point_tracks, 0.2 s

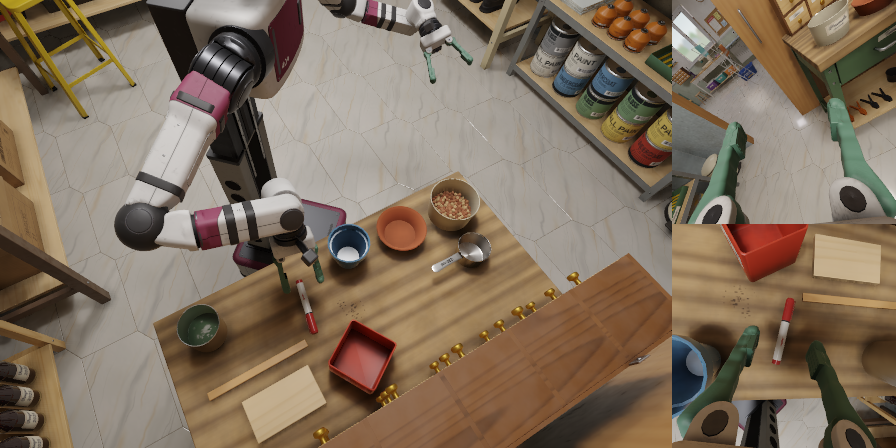R -74 123 884, 15 82 56, -95 28 -15, 60. L 338 -454 1182, 41 90 -13, -90 43 13, 100. Camera 1831, -1 -47 -88
0: (289.7, 235.1, 0.817)
1: (318.8, 273.5, 0.890)
2: (283.8, 284.4, 0.878)
10: (431.9, 34.1, 1.198)
11: (431.0, 78.2, 1.190)
12: (469.1, 58.7, 1.174)

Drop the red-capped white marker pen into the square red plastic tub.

0: (289.8, 238.9, 0.831)
1: (318.7, 276.8, 0.902)
2: (284.1, 287.4, 0.891)
10: (432.0, 34.1, 1.198)
11: (431.1, 78.2, 1.191)
12: (469.1, 58.7, 1.175)
